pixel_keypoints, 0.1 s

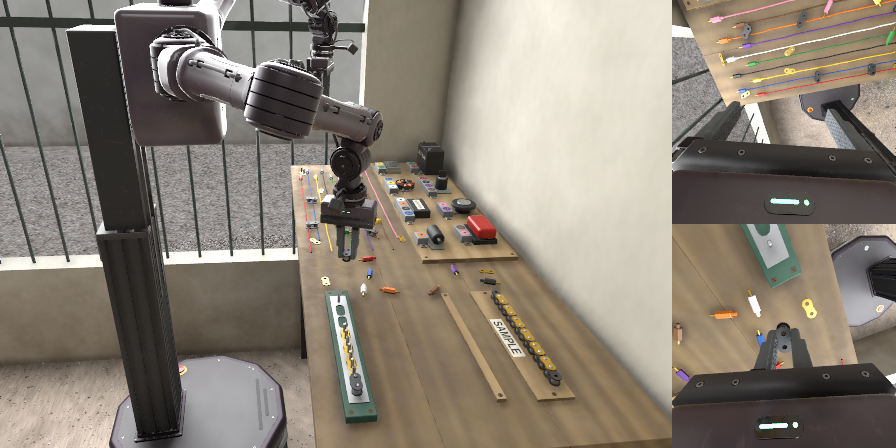R 25 61 1069, -2 90 44, -97 -13 21, 17. L -41 -372 1467, -3 90 44, -17 42 -89, 110. Base. Camera 596, 2 -90 -44

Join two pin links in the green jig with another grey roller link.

R512483445516563449506562445 L486249500 B500500500
